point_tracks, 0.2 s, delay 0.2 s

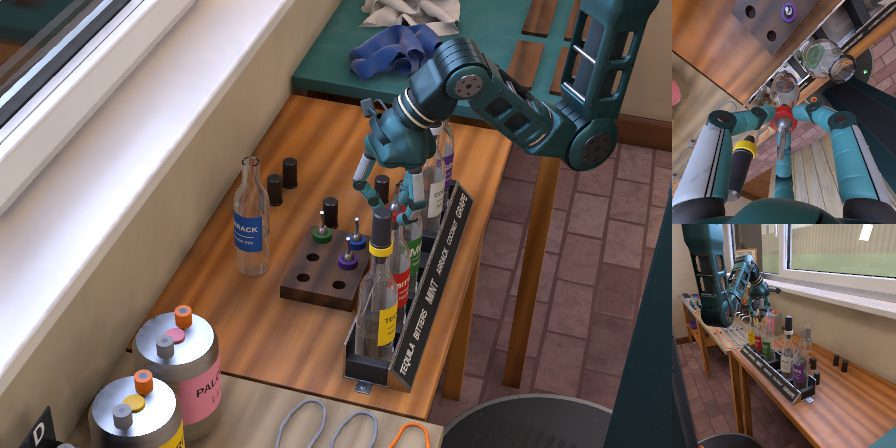R 85 -23 1592, -4 80 60, 100 4 1, 25, tips 0 -20 151, 17 10 151, -19 11 151. Base. Camera 1174, 3 -80 -60
0: (400.2, 136.7, 1.520)
1: (378.4, 206.2, 1.592)
2: (409.2, 207.6, 1.592)
3: (0.000, -0.020, 0.151)
4: (0.017, 0.010, 0.151)
5: (-0.019, 0.011, 0.151)
base: (0.000, 0.000, 0.000)

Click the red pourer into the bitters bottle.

0: (399.6, 130.5, 1.514)
1: (383.9, 200.7, 1.586)
2: (404.9, 201.4, 1.586)
3: (0.000, 0.005, 0.137)
4: (-0.016, -0.008, 0.128)
5: (0.014, -0.008, 0.127)
base: (0.000, 0.000, 0.001)
